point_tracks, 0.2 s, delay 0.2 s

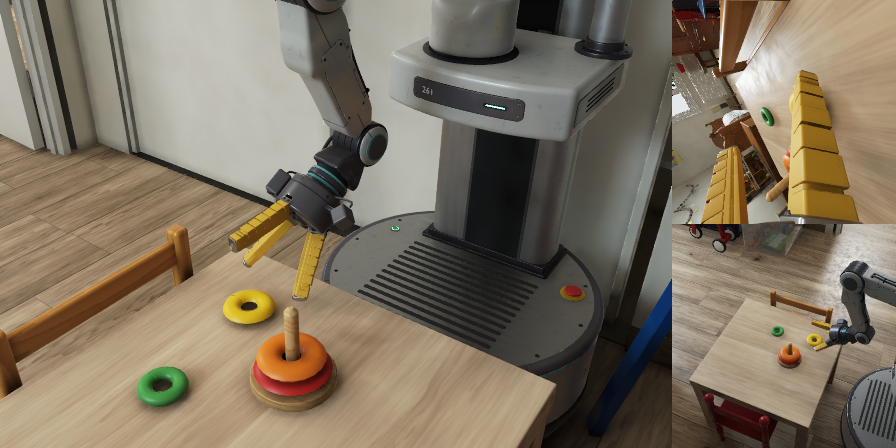R -110 68 950, -60 78 -17, 42 49 76, 101. Camera 1067, 0 -85 -52
0: (308.1, 204.9, 0.971)
1: (233.1, 251.5, 0.904)
2: (277.3, 289.4, 0.996)

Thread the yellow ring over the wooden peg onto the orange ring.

0: (305.6, 206.8, 0.971)
1: (230.2, 253.4, 0.905)
2: (274.9, 291.1, 0.996)
